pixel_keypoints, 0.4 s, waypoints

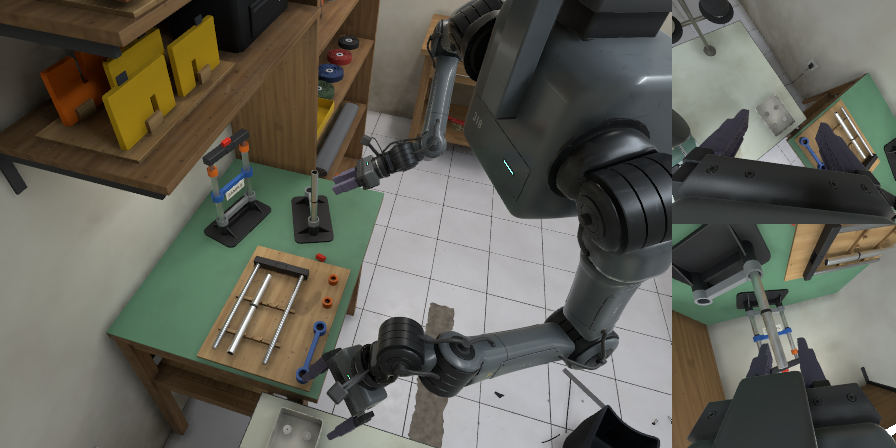R 5 -114 1277, -89 35 31, -4 61 -79, 38. L -21 314 769, -57 62 53, -44 -78 44, 94. Base. Camera 1088, 5 -69 -73

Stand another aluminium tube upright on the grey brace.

R537437471505457486499470483 L528720500 B500499500
